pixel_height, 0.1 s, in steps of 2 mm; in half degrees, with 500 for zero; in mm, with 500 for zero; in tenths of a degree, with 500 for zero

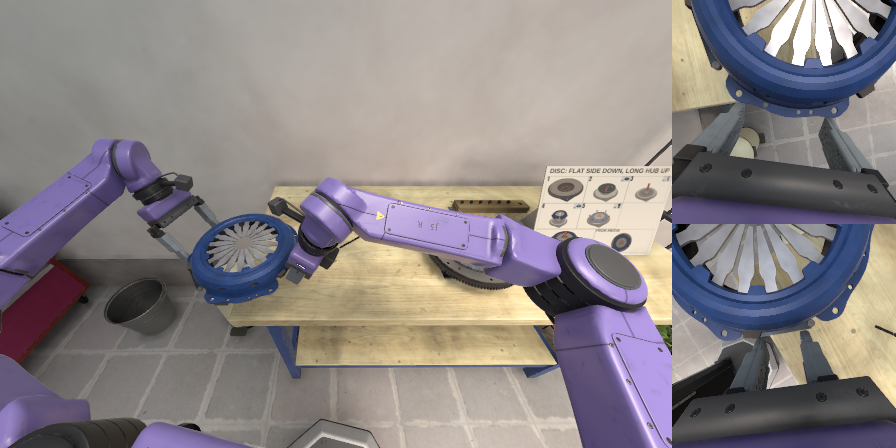R -77 393 285, -35 92 19, 36 -6 93, 40. L -329 397 373, 38 91 -13, -32 0 -95, 94. Base. Camera 1426, 0 68 73, 100 0 0

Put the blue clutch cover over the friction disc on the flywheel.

R294265520502499505499 L202237519500500495499 B500500494
